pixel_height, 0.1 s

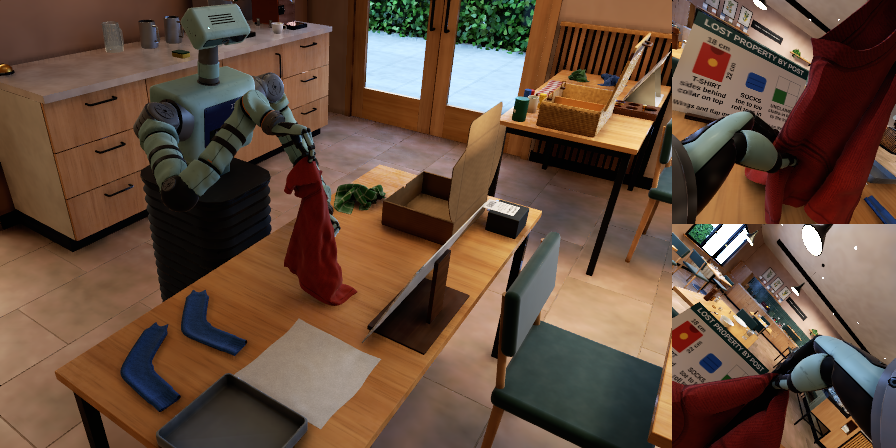R -53 541 1263, 44 85 -29, 70 -53 -48, 0, tips 11 35 105, 18 43 106, 2 44 105. L -27 828 1338, -43 31 -85, -89 4 46, 0, tips 11 -33 105, 18 -41 105, 4 -39 106. Base. Camera 968, 1 50 87, 100 -2 0

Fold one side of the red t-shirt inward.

R310157429500500500501t507538478i497476486m502488493 L326232152505498496500t506463478i495525485m501513492 B500500500
